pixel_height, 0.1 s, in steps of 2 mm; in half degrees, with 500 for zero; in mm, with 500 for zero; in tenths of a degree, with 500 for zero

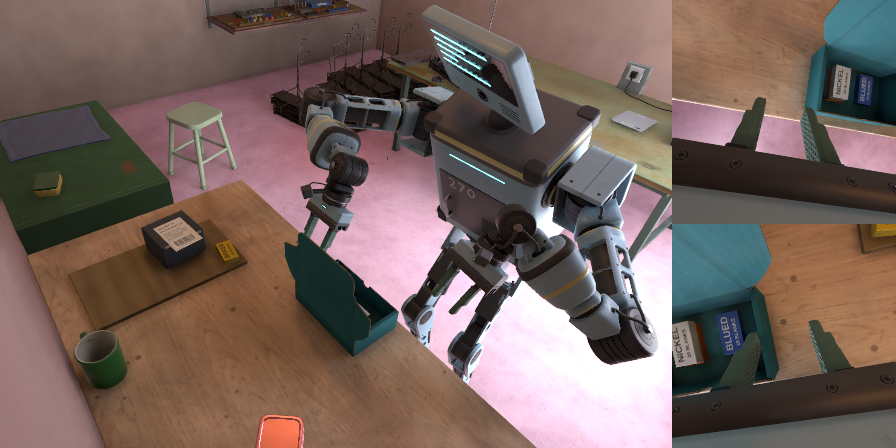R -15 756 847, -36 89 -29, -64 -1 77, 54. L 266 706 635, -52 82 -24, -60 -15 79, 40. Base. Camera 1772, 3 63 78, 100 -5 0

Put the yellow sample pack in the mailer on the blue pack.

R295232509502503497500 L445299534500500500500 B500500500
